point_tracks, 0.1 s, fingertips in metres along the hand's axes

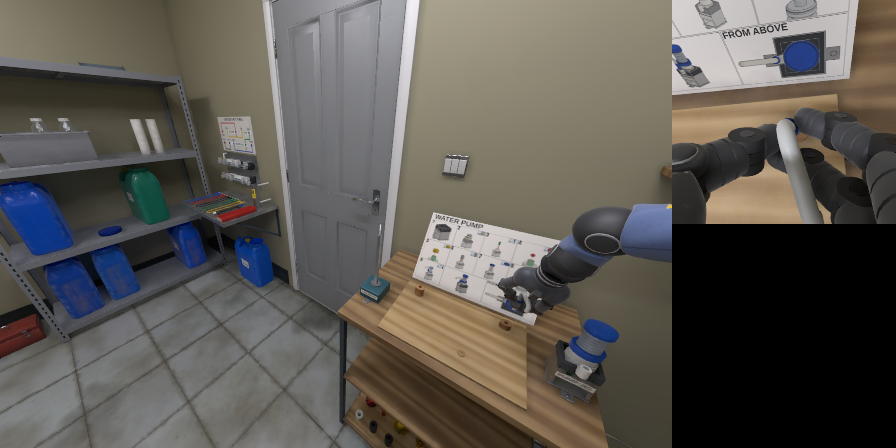R 551 234 681, 19 60 78, 71 47 -53, 0, tips 0 -11 173, 15 17 177, -15 -3 174. Base. Camera 640, -1 -91 -42
0: (536.7, 284.9, 0.587)
1: (512.8, 297.9, 0.686)
2: (520.2, 302.1, 0.675)
3 thumb: (0.000, -0.011, 0.173)
4 index: (0.015, 0.017, 0.177)
5 middle: (-0.015, -0.003, 0.174)
base: (0.000, 0.000, 0.000)

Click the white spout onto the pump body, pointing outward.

0: (550.1, 272.8, 0.551)
1: (523.6, 288.7, 0.649)
2: (531.7, 293.2, 0.638)
3 thumb: (0.000, 0.013, 0.160)
4 index: (0.015, -0.010, 0.165)
5 middle: (-0.015, -0.019, 0.165)
